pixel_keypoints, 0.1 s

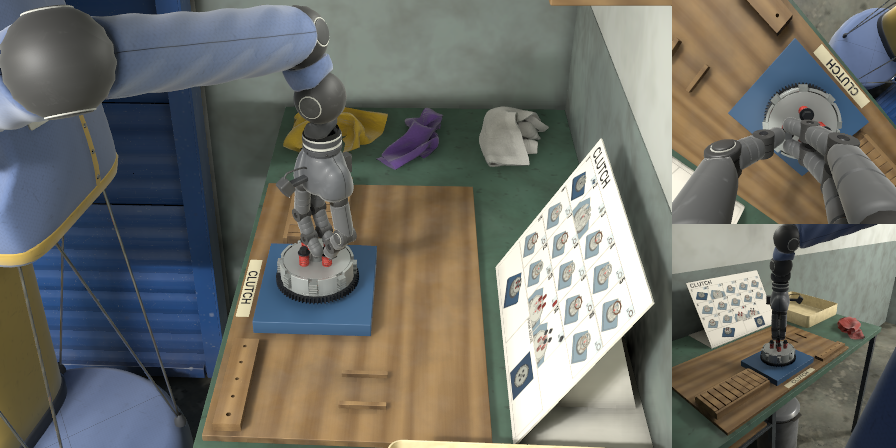R -14 34 1531, 3 83 56, -59 -43 68, 0, tips 0 -10 175, 15 8 177, -15 10 178. Base. Camera 1805, -3 -83 -56

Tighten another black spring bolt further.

R485434500490535499488524501t500510496i500494497m500493497 B500500500
